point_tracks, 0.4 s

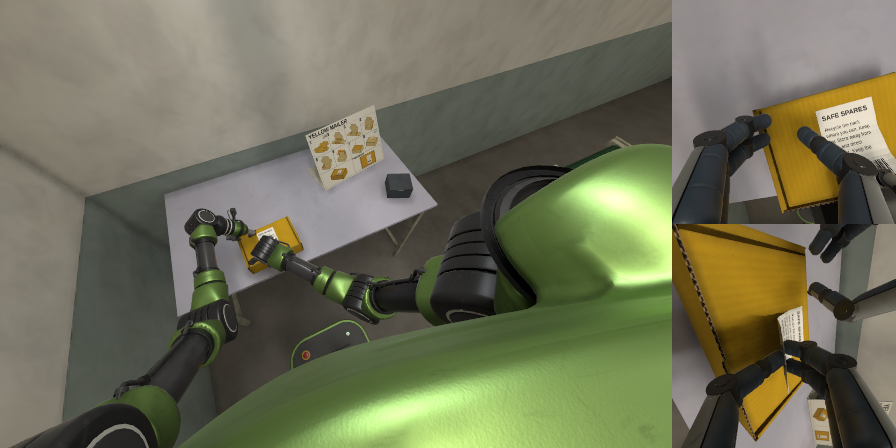R -276 84 939, -34 -28 90, -28 -88 -38, 0, tips 0 -7 142, 12 6 145, -12 7 145. L -390 51 949, -10 26 96, 99 -9 13, 28, tips 0 23 146, 12 -22 147, -12 -22 146. Base. Camera 972, 0 -50 -87
0: (271.5, 254.6, 0.831)
1: (270.1, 245.0, 0.942)
2: (268.3, 240.9, 0.935)
3: (0.000, -0.007, 0.142)
4: (0.012, 0.006, 0.145)
5: (-0.012, 0.007, 0.145)
10: (233.6, 228.2, 0.833)
11: (248.8, 234.5, 0.952)
12: (237.1, 235.6, 0.945)
13: (0.000, 0.023, 0.146)
14: (0.012, -0.022, 0.147)
15: (-0.012, -0.022, 0.146)
base: (0.000, 0.000, 0.000)

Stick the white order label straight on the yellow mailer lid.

0: (271.5, 254.5, 0.831)
1: (270.1, 244.9, 0.943)
2: (268.2, 240.9, 0.935)
3: (0.000, 0.000, 0.140)
4: (0.012, 0.000, 0.142)
5: (-0.012, 0.001, 0.143)
10: (248.3, 220.5, 0.865)
11: (261.2, 229.9, 0.980)
12: (250.1, 233.0, 0.970)
